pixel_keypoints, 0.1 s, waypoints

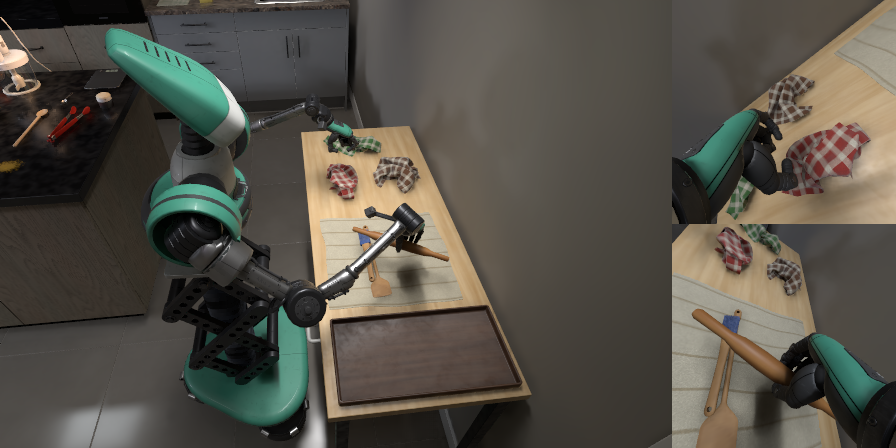R 193 59 1211, -4 73 68, 33 -63 70, 23, tips 15 26 124, 20 64 125, 4 65 125, -12 64 121, -28 61 109. L 24 -268 1515, -1 72 69, -99 11 -12, 19, tips 17 -23 106, 17 -71 107, 7 -43 74, -10 -40 66, -21 -39 59. Base. Camera 1863, 0 -71 -70

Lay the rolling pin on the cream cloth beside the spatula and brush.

R565480510556530513560522503t499521493i499488496m500495498r500497499l500500501 L506350500499393499511392500t500500500i500500500m500500500l500499499 B500501500
